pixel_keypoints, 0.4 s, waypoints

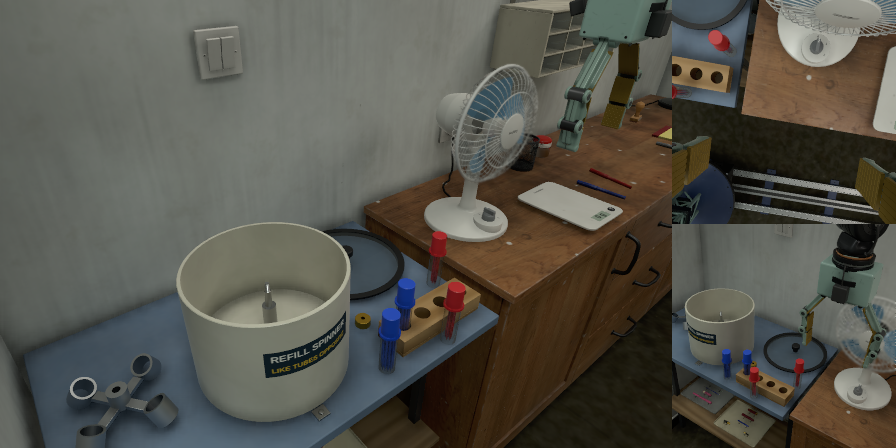R 457 -164 823, 1 85 53, 77 -34 54, 153. Camera 658, 0 -85 -52

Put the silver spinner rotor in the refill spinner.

R701288456660412458707376459
